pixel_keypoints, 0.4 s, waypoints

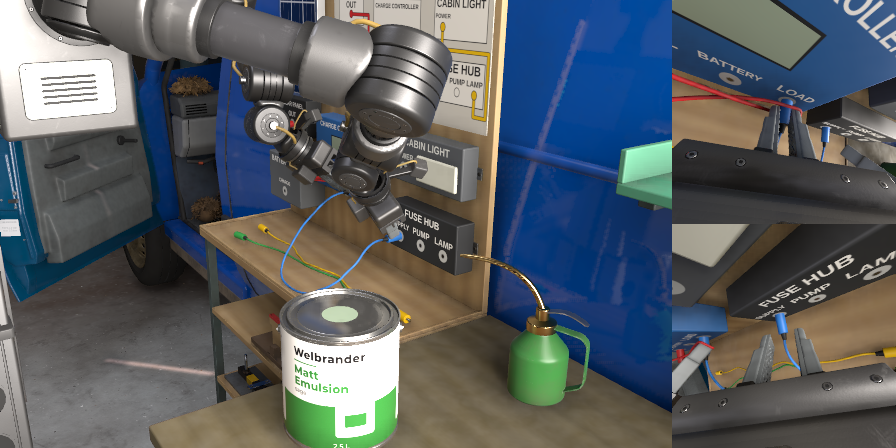R 92 1 1258, 27 47 84, 45 71 -54, 27. L 25 -69 1381, 73 55 40, 50 -4 -86, 12. Base. Camera 1387, -1 -95 -33

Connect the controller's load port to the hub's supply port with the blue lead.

R534448495543485496556514496 L457397485507453485502454478 B499500500
